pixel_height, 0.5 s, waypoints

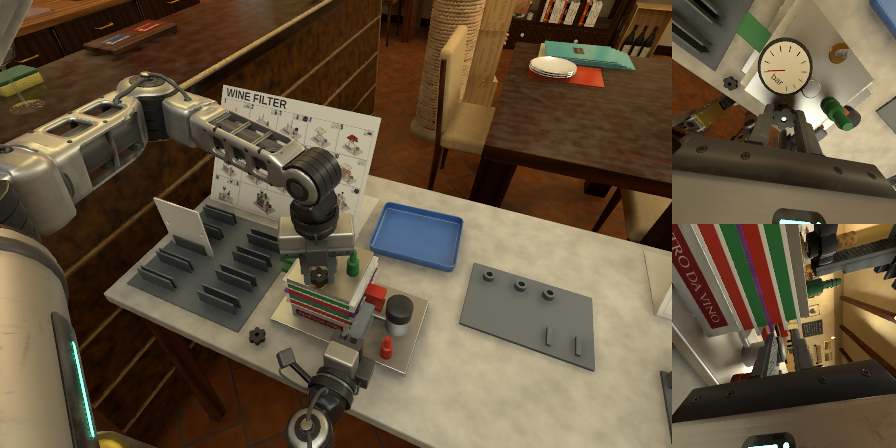R 46 564 357, 42 0 91, 0 -100 0, 21. L -34 505 397, 0 100 0, 100 0 6, 29. Base. Camera 662, -1 70 72, 100 1 0

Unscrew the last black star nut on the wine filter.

R366314098 L318275156500422500471 B500500500
